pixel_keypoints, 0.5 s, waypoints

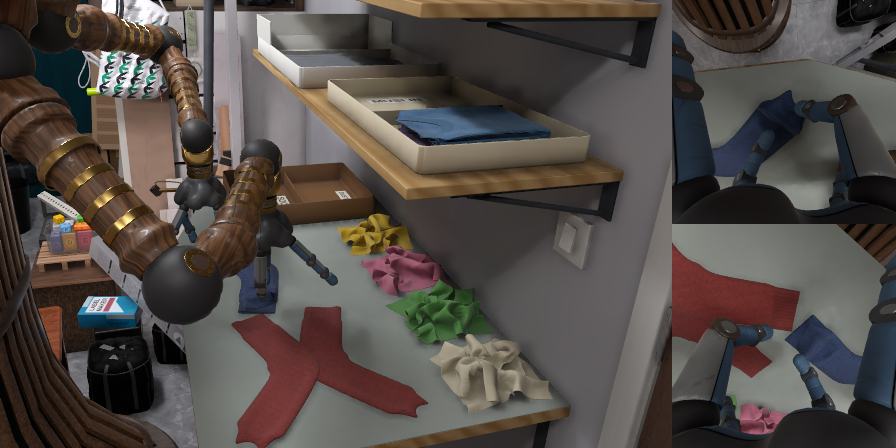R -154 133 1333, -3 91 41, -3 -41 91, 50, tips 0 -35 179, 146 0 157, -1 35 178, -146 0 157. L -347 42 1642, -3 91 40, -83 -25 51, 49, tips 0 34 179, 144 0 159, 0 -35 179, -146 0 157. Camera 1552, 3 -91 -41

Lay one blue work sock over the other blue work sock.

R426515500t500500500i500500500m500500500r500500500 L366469504358526505379538503t500500500i503500498m500500501r500500500
